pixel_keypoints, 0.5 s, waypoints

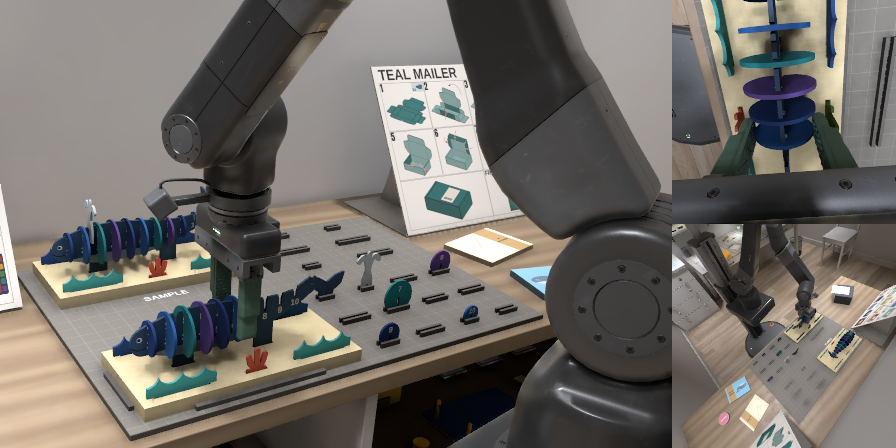R -115 104 891, -8 93 35, -57 -33 75, 50. Base. Camera 487, 9 -93 -35

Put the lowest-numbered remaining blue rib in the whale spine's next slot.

R402492501415665494381617507
